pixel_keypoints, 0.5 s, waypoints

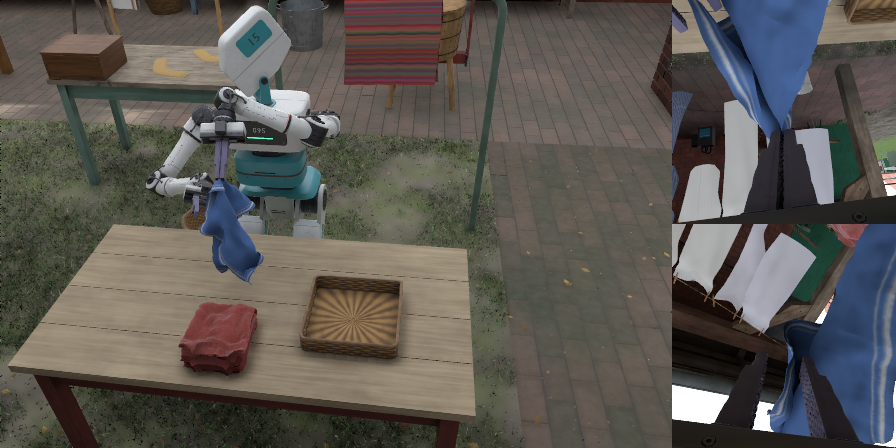R -414 -29 1790, 20 44 -87, 94 18 31, 36. L -336 -139 1659, 1 94 -35, 100 -2 -2, 2. Base. Camera 2106, -3 -80 -60

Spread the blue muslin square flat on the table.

R368463496362484498374488495 L387373500389427500380427500 B500500500
